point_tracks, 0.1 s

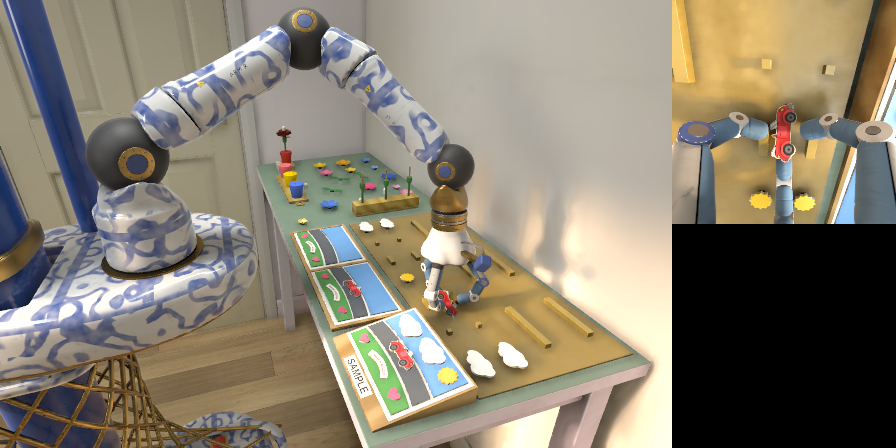R 203 143 748, 6 94 33, -99 1 16, 37, tips 0 -26 133, 23 13 132, -23 13 132. Base. Camera 470, -3 -90 -44
0: (447.2, 240.6, 0.708)
1: (461.4, 301.4, 0.744)
2: (429.4, 300.7, 0.753)
3: (0.000, -0.026, 0.133)
4: (0.023, 0.013, 0.132)
5: (-0.023, 0.013, 0.132)
base: (0.000, 0.000, 0.000)

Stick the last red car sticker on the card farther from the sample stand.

0: (449.7, 241.3, 0.701)
1: (461.4, 301.2, 0.743)
2: (429.7, 299.7, 0.751)
3: (0.000, -0.027, 0.132)
4: (0.023, 0.013, 0.133)
5: (-0.023, 0.013, 0.133)
base: (0.000, 0.000, -0.001)
